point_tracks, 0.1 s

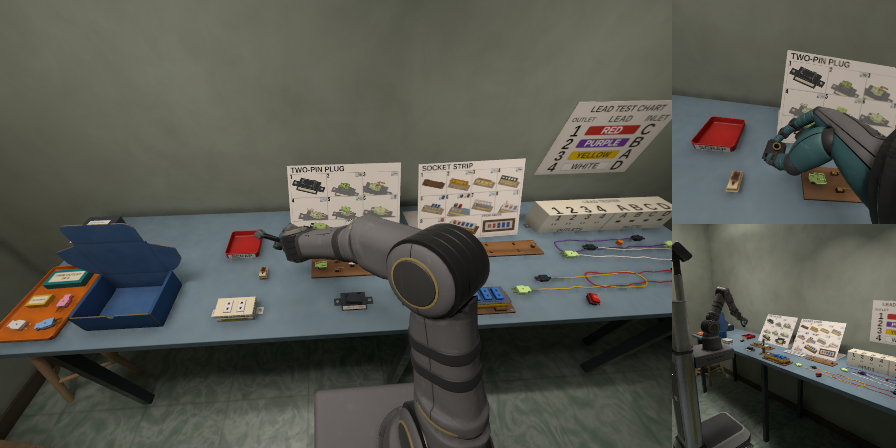R -164 56 727, -56 48 68, 29 -66 70, 7, tips 15 26 104, 20 54 106, 5 38 53. Base. Camera 724, 0 -73 -68
0: (297.7, 222.5, 0.646)
1: (276.8, 245.4, 0.718)
2: (280.9, 238.8, 0.737)
3: (0.015, 0.026, 0.104)
4: (0.020, 0.054, 0.106)
5: (0.005, 0.038, 0.053)
base: (0.000, 0.000, 0.000)

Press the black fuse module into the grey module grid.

0: (323.4, 224.4, 0.641)
1: (300.0, 247.5, 0.713)
2: (302.3, 242.5, 0.727)
3: (0.019, 0.050, 0.095)
4: (0.017, 0.029, 0.094)
